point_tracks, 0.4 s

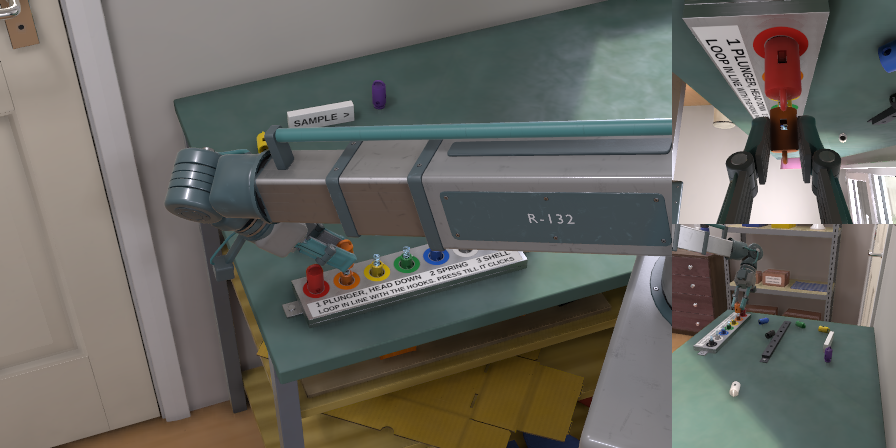R 2 35 1434, 70 35 62, -32 -63 71, 21. Base. Camera 1059, -5 -74 -67
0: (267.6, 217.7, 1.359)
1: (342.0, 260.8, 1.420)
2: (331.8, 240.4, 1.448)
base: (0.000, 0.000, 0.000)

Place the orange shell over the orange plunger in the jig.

0: (268.9, 233.7, 1.376)
1: (340.4, 269.6, 1.444)
2: (335.3, 259.5, 1.458)
